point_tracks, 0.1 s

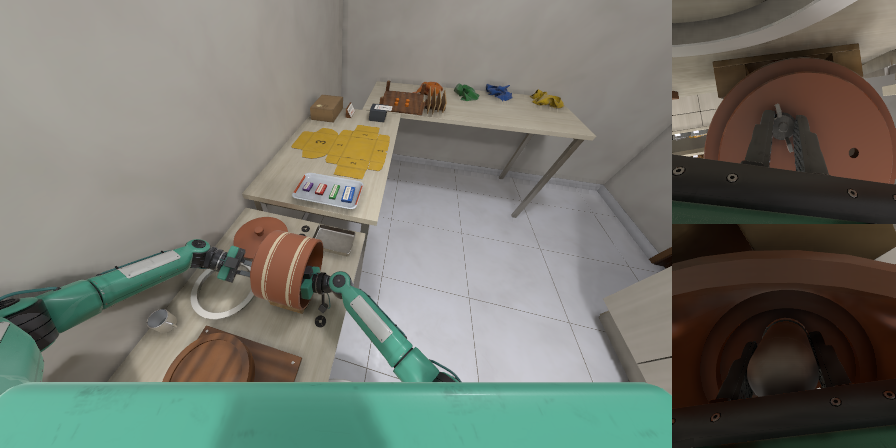R -183 186 757, -96 -3 27, -26 43 -87, 49. L -259 167 770, 91 35 24, 24 -89 38, 20. Base. Head 0 48. Camera 769, 0 -67 -75
0: (314.2, 281.6, 0.724)
1: (285.5, 271.8, 0.787)
2: (275.9, 284.9, 0.727)
10: (223.8, 261.0, 0.741)
11: (261.7, 266.1, 0.777)
12: (257.5, 277.4, 0.762)
base: (0.000, 0.000, 0.000)
head: (0.000, 0.838)

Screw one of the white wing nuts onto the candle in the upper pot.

0: (314.2, 281.6, 0.724)
1: (286.4, 270.6, 0.793)
2: (274.9, 286.4, 0.720)
10: (223.9, 261.1, 0.741)
11: (262.6, 264.1, 0.780)
12: (256.7, 279.6, 0.760)
